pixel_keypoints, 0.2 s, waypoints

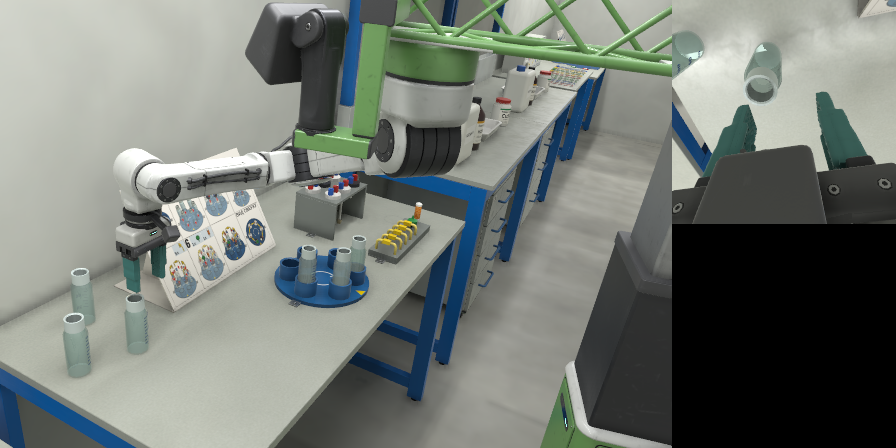R -377 107 1142, -9 90 43, 48 -34 81, 56. Base. Camera 1583, 10 -90 -42

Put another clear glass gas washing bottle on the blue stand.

R297511494285604494314580494 B500500500
